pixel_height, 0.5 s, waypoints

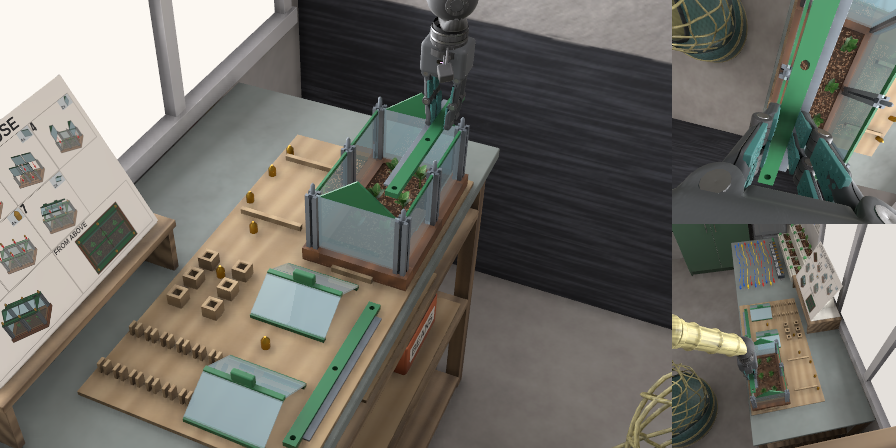R 184 946 1413, 0 100 0, -90 0 43, 21. Camera 1188, 0 65 76, 100 1 0

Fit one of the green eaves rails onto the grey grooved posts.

R450124212500500500479
